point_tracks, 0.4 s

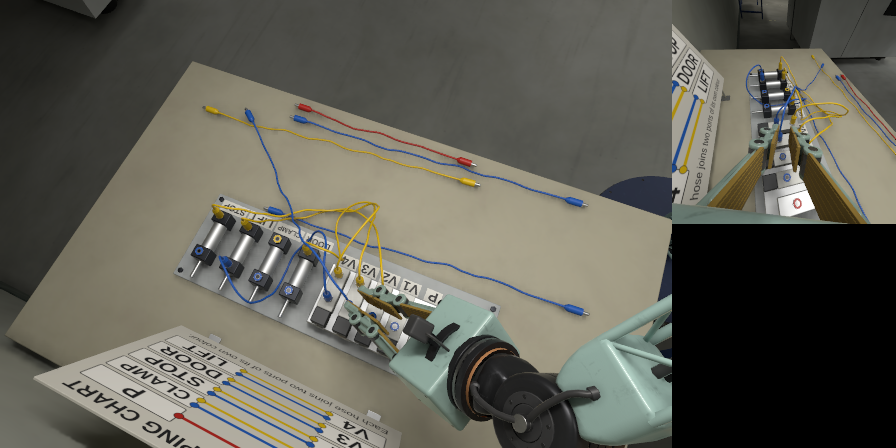R 46 129 707, -46 -15 87, 68 -70 24, 21. Camera 839, -8 -37 -92
0: (410.9, 332.7, 0.602)
1: (355.7, 314.4, 0.702)
2: (372.7, 295.3, 0.711)

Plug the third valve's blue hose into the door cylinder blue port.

0: (377.6, 273.4, 0.578)
1: (329.0, 259.1, 0.681)
2: (348.8, 241.9, 0.690)
